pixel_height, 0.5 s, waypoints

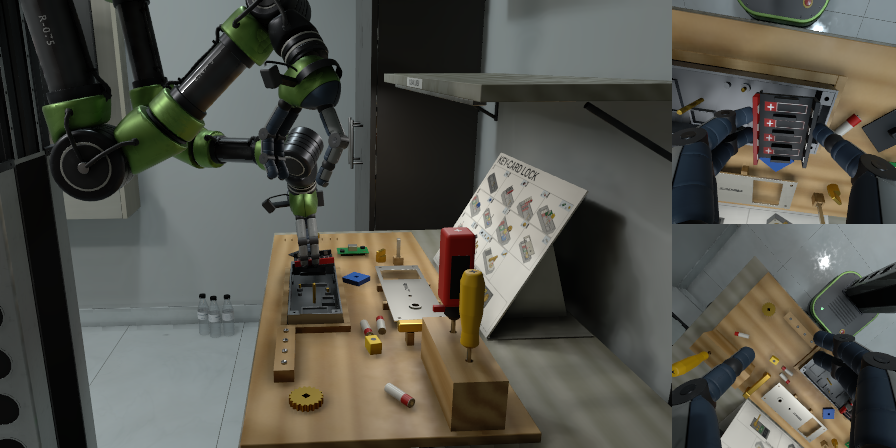R -50 140 767, -13 98 -17, -82 -1 57, 60, tips 0 -39 146, 12 38 146, -12 38 146. L -59 385 1141, 8 100 -2, -11 3 99, 56, tips 0 37 145, 12 -37 147, -12 -37 147. Base. Camera 465, 0 27 96, 100 0 0

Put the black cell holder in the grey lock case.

R299170325500500500501t500500500i500500500m500500500 L307264055503506509486t500484496i500515498m500515498 B500500500
